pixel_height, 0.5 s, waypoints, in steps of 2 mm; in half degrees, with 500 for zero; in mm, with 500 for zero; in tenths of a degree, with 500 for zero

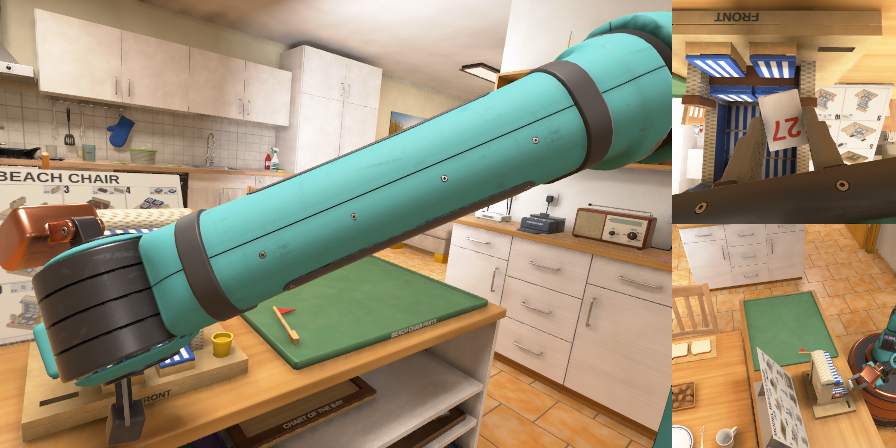R -244 228 390, -48 51 71, -72 22 -65, 35. Base. Camera 1136, 2 18 98, 100 -9 0

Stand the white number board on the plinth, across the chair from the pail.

R057364438498507532466 B500499500
